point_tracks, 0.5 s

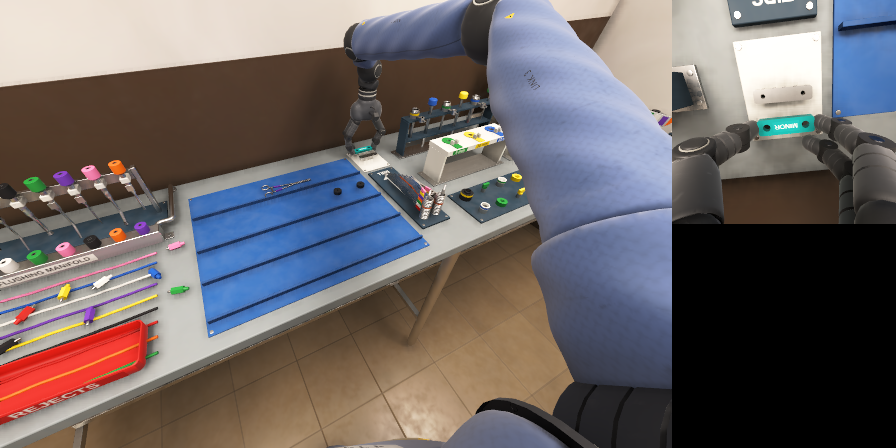R 103 -296 1024, -1 71 70, -96 19 -20, 62, tips 0 -44 177, 15 47 178, -15 36 177. Base. Head -14 44. Camera 538, 0 -71 -70
0: (364.6, 113.6, 0.940)
1: (372.1, 143.7, 1.032)
2: (351.8, 146.5, 1.016)
3: (0.000, -0.044, 0.177)
4: (0.015, 0.047, 0.178)
5: (-0.015, 0.036, 0.177)
base: (0.000, 0.000, 0.000)
head: (-0.246, 0.770)

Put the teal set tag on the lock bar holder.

0: (364.4, 115.7, 0.945)
1: (370.1, 145.6, 1.036)
2: (353.5, 148.0, 1.022)
3: (0.000, -0.035, 0.176)
4: (0.015, 0.034, 0.177)
head: (-0.244, 0.771)
